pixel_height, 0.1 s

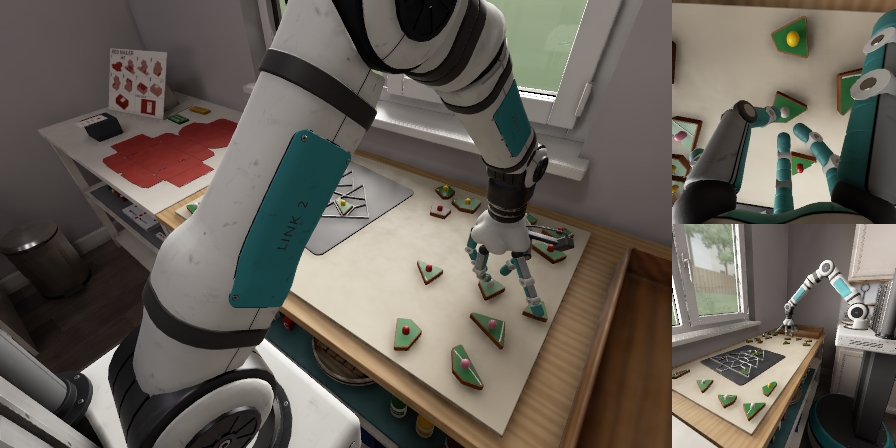R 283 543 484, 8 100 0, -100 8 3, 24, tips 0 -20 147, 113 -37 129, 12 16 147, -12 16 147, -110 -35 132. Base. Camera 613, -5 63 77, 100 7 0

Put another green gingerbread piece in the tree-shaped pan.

R492273060500501500494t500503499i500500500m498497499r502497499l496499496 B500500500
